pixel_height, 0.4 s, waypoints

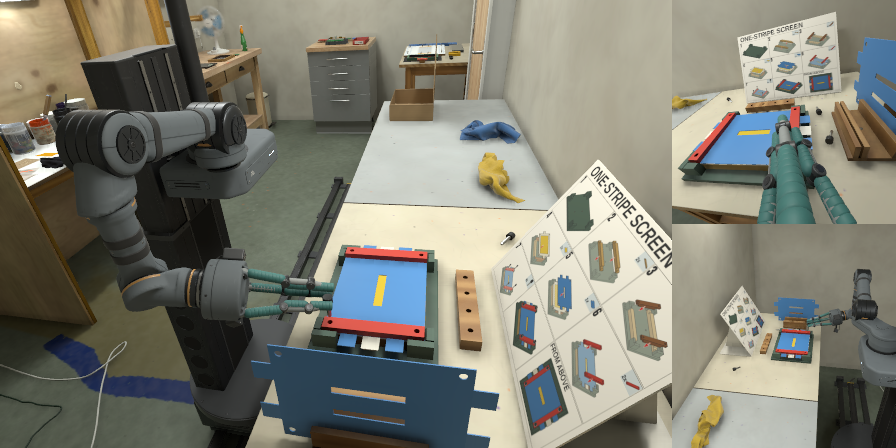R -51 460 525, 98 19 5, 13 -49 -86, 20. Base. Camera 572, -4 52 85, 100 7 0

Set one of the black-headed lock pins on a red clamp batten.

R325295110500500500489 B500500500
